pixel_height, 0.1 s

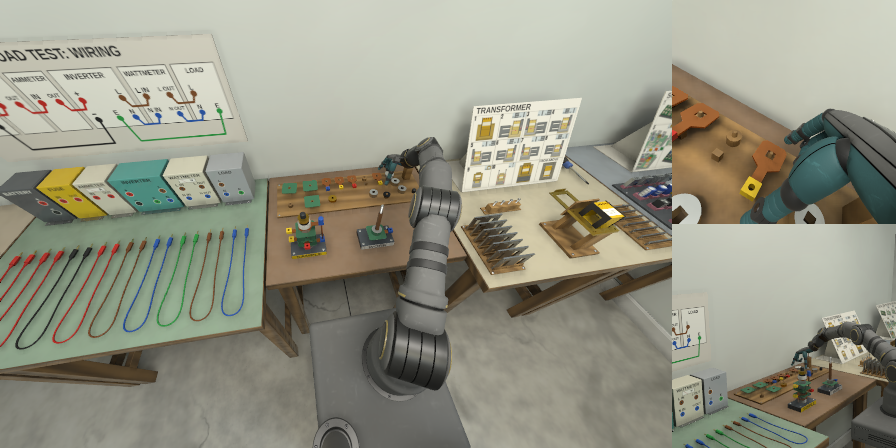R 184 571 690, -39 92 -6, -16 0 99, 56, tips 13 -9 104, 13 84 105, 5 36 62. Base. Head -10 52. Camera 614, 0 79 61, 100 0 0

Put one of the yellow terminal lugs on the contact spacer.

R379174034500500500500t500500500i500502499m500500500 B500500500
